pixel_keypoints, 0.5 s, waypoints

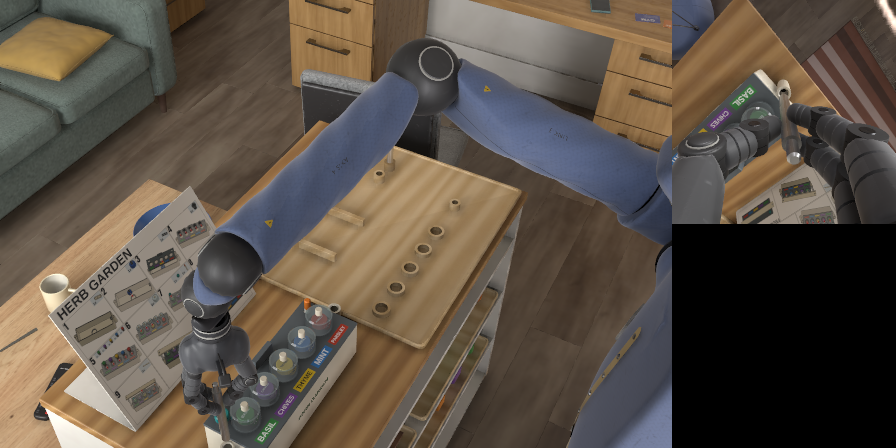R -195 294 1389, -2 73 68, -96 16 -21, 2, tips 0 -13 177, 15 12 178, -15 11 178. Base. Camera 1407, 0 -73 -68

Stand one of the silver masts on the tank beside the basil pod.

R381699509391762508381765508t500505498i500496499m500496499 B500501500
